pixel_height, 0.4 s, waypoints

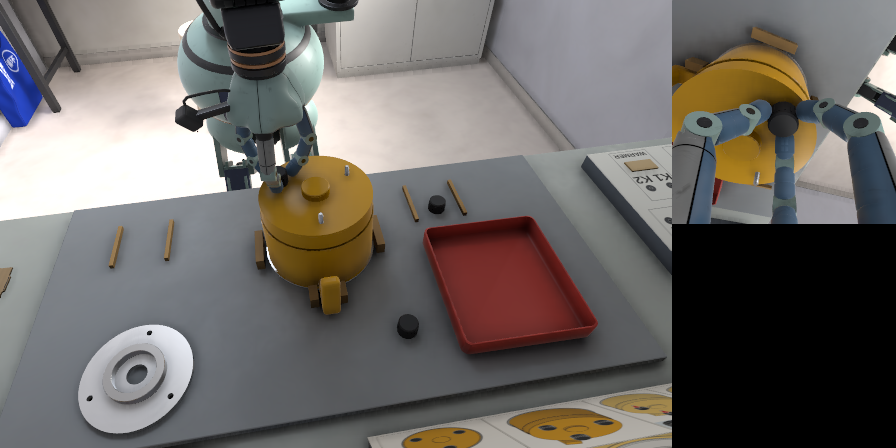R -88 375 433, 0 100 -1, 2 1 100, 24, tips 0 -21 148, 18 10 147, -16 10 146. Base. Camera 518, -2 74 67, 100 2 0

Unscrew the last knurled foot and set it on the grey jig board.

R276171143501582499508t500497500i503502500m496501500 B500500500
